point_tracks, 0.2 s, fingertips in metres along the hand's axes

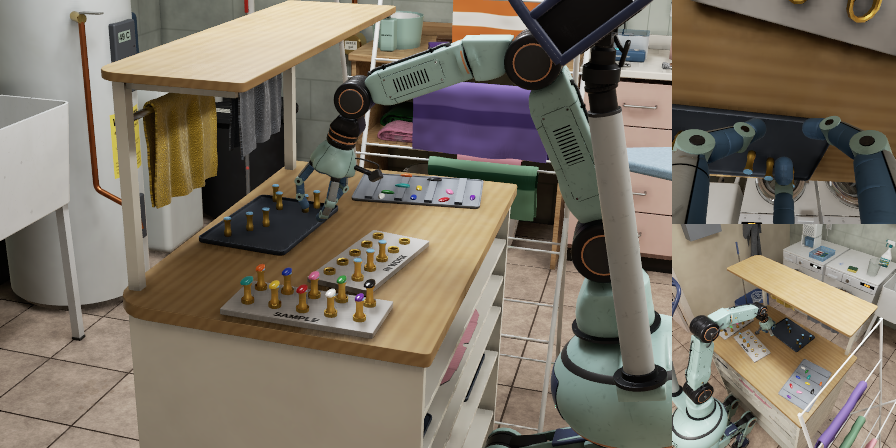R -37 -33 1947, -30 85 44, -69 12 -71, 38, tips 0 -27 147, 24 14 147, -23 13 146. Base. Camera 1600, 0 -93 -36
0: (334.7, 155.5, 1.895)
1: (327.1, 205.3, 1.968)
2: (307.0, 208.5, 1.926)
3 thumb: (0.000, -0.027, 0.147)
4 index: (0.024, 0.014, 0.147)
5 middle: (-0.023, 0.013, 0.146)
base: (0.000, 0.000, 0.000)

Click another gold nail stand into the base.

0: (318.7, 154.7, 1.927)
1: (309.1, 202.5, 2.002)
2: (289.1, 205.1, 1.960)
